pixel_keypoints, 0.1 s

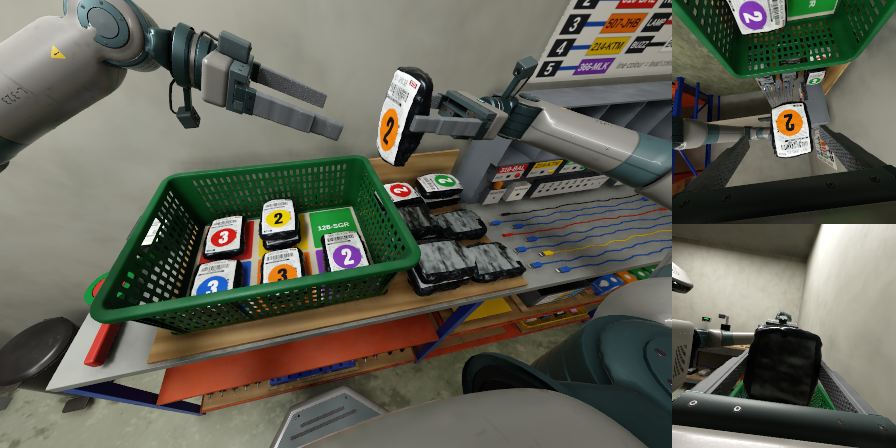R 123 -207 407, -97 6 -22, -20 -71 68, 114. L -18 -183 369, 90 15 41, -20 -70 69, 128. Base. Head -18 46. Camera 596, 0 -69 -72

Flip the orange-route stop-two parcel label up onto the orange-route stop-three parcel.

R610332474572325437544292435 L447288551509303525530349535 B500500500 E501500
